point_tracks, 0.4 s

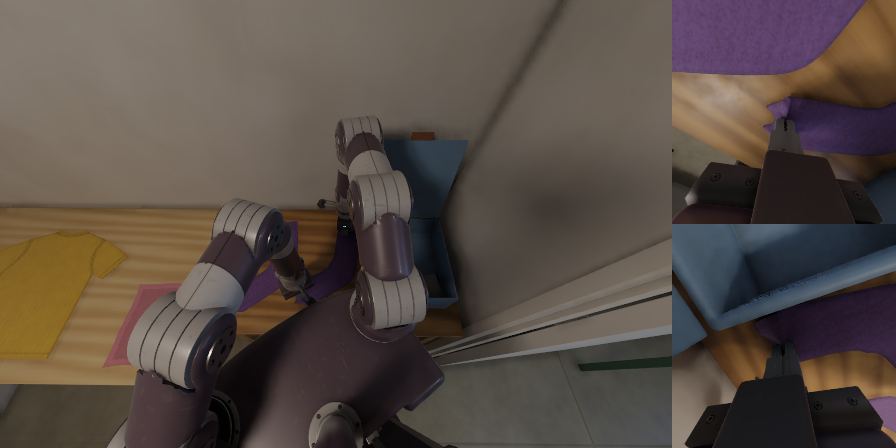R 34 24 976, 0 53 85, -15 84 -53, 5. L -119 229 849, 0 53 85, 88 -40 25, 2. Base. Head -33 58. Camera 871, 0 -53 -85
0: (345.0, 211.3, 0.874)
1: (344.4, 226.6, 0.983)
2: (343.5, 232.3, 0.969)
10: (294.0, 280.1, 0.747)
11: (302.0, 291.0, 0.851)
12: (295.9, 294.2, 0.846)
base: (0.000, 0.000, 0.000)
head: (-0.575, 1.012)

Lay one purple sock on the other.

0: (337.2, 200.4, 0.817)
1: (337.6, 217.8, 0.925)
2: (336.8, 224.1, 0.911)
10: (283.4, 273.2, 0.689)
11: (293.0, 286.1, 0.793)
12: (287.0, 289.2, 0.788)
